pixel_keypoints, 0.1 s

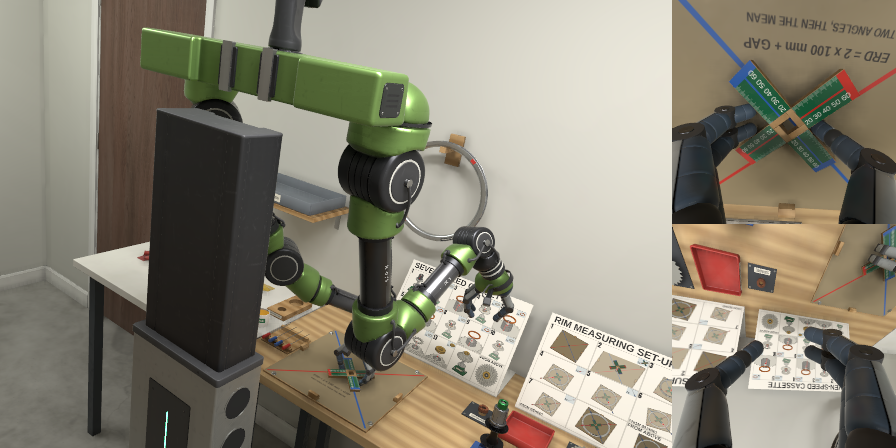R 386 232 1398, -3 77 63, -94 -24 25, 45, tips 0 -32 145, 12 30 147, -12 30 147. L 49 444 1587, -15 94 32, -80 -30 51, 58, tips 0 38 141, 12 -37 142, -12 -37 143. Base. Camera 914, 16 -94 -31

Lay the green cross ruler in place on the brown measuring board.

R656583500658635501636627500t500500500i500501500m500501500 L522671500507716497523729503t500492498i500506499m500505499 B500500500
